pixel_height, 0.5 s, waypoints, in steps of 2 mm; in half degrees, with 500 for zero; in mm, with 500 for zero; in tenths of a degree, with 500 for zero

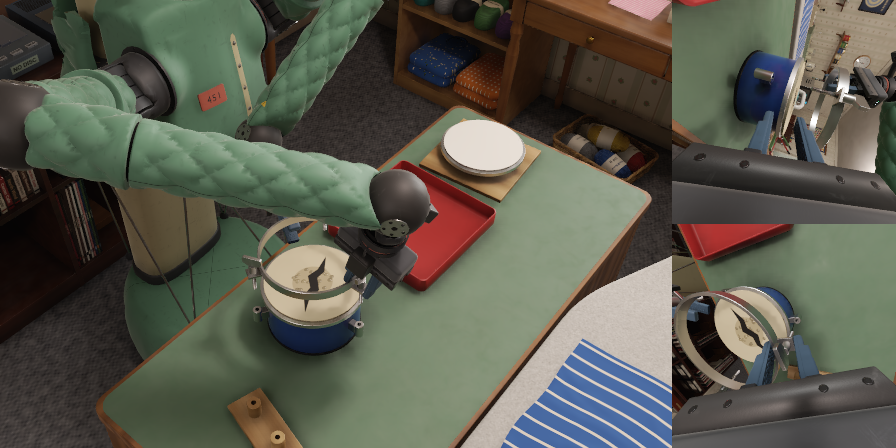R 45 898 757, -19 97 17, 74 25 -62, 28. L -68 967 933, 33 22 -92, 8 -97 -21, 30. Base. Camera 1926, 1 71 70, 100 -1 0

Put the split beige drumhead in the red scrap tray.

R361244556500500501473 L291229479
